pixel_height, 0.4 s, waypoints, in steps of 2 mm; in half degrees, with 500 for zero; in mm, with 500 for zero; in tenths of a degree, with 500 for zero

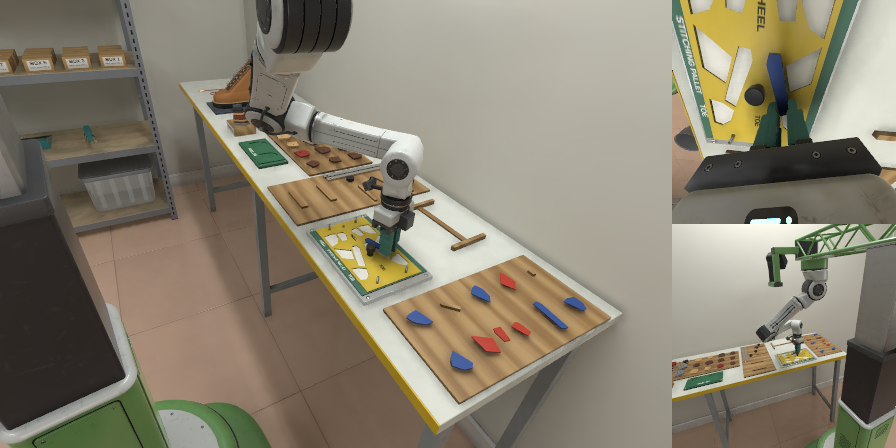R 153 559 719, 0 100 0, 67 0 75, 15. Base. Camera 1450, 3 57 82, 100 -5 0

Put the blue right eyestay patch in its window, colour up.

R387248444500500500494 B500500500
